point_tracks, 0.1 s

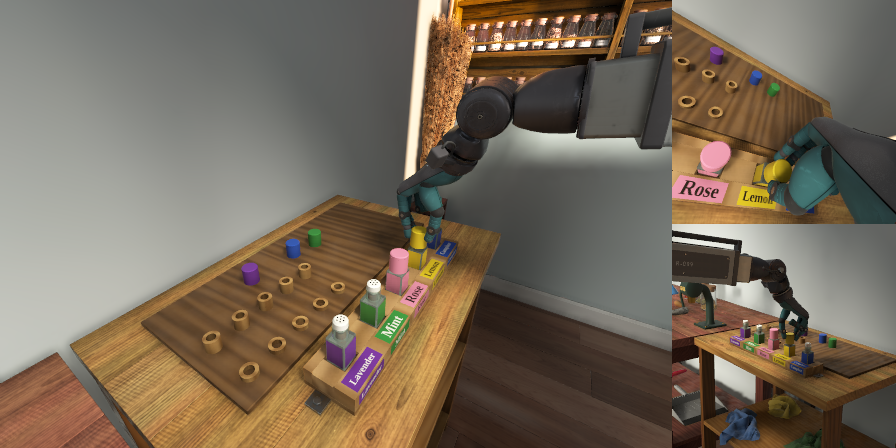R 148 15 554, 10 94 32, -56 -21 80, 23, tips 15 26 122, 24 63 123, 6 63 123, -8 28 68, -16 30 59. Camera 367, -2 -89 -46
0: (416.1, 164.4, 0.515)
1: (426.7, 233.9, 0.537)
2: (408.4, 228.5, 0.571)
3: (0.015, 0.026, 0.122)
4: (0.024, 0.063, 0.123)
5: (0.006, 0.063, 0.123)
6: (-0.008, 0.028, 0.068)
7: (-0.016, 0.030, 0.059)

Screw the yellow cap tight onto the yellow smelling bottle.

0: (421.2, 163.7, 0.516)
1: (420.2, 233.5, 0.541)
2: (415.0, 228.4, 0.567)
3: (0.016, 0.039, 0.119)
4: (0.023, 0.055, 0.121)
5: (0.006, 0.056, 0.120)
6: (-0.008, 0.028, 0.066)
